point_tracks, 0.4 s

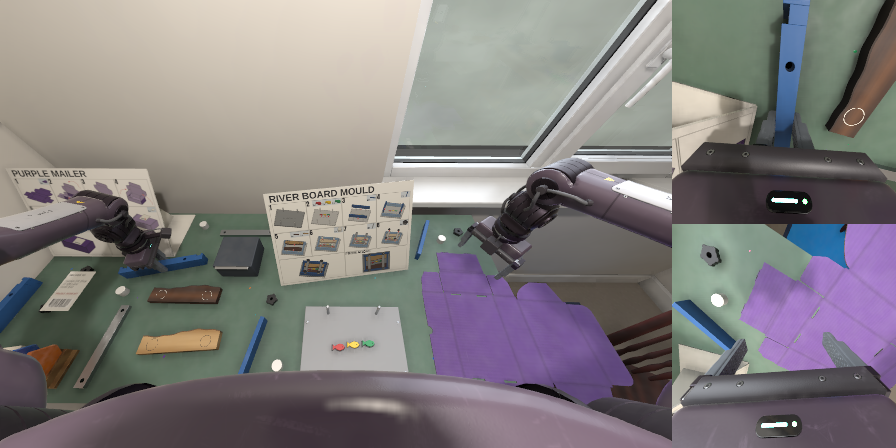R 406 96 631, 0 61 79, 53 67 -52, 110. L -564 134 734, 0 61 79, 21 77 -60, 21. Base. Head 0 52. Camera 691, 0 -61 -79
0: (504.7, 232.6, 0.536)
1: (460.3, 240.9, 0.664)
2: (500.4, 275.5, 0.597)
10: (137.1, 244.1, 0.639)
11: (161.1, 269.4, 0.722)
12: (164.3, 258.3, 0.746)
base: (0.000, 0.000, 0.000)
head: (0.001, 0.909)

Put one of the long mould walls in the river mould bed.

0: (504.6, 232.6, 0.536)
1: (460.2, 240.8, 0.665)
2: (500.3, 275.5, 0.597)
10: (128.8, 236.0, 0.603)
11: (155.9, 261.9, 0.689)
12: (157.9, 253.8, 0.706)
